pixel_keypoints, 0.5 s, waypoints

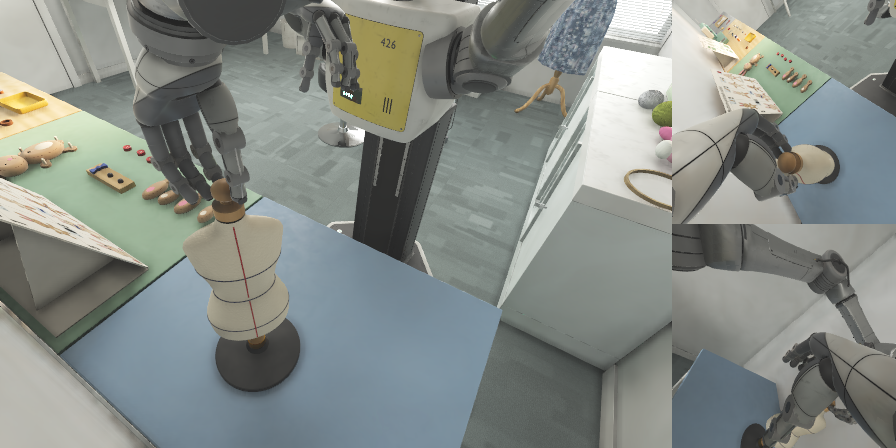R -15 -231 566, 2 94 33, 60 26 -76, 101, tips 9 -7 134, 25 110 135, 7 110 135, -11 110 131. L -120 -41 373, 21 84 50, 76 18 -62, 34, tips 14 -26 134, 25 -75 135, 7 -76 135, -11 -76 131. Base. Camera 602, 5 -73 -68

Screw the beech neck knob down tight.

R488161500t499500500i500500500m500500500r500500500 L341262504395443519381437481t501484496i499508499m500505499r500508500 B500500500
